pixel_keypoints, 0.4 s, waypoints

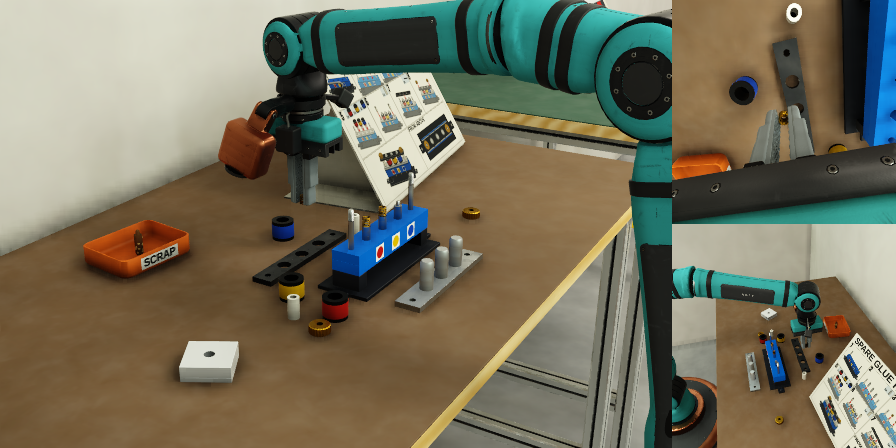R -49 -43 1360, 1 92 38, 85 20 -49, 11. Camera 573, -1 -92 -39

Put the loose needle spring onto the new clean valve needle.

R545322480536439480552444481
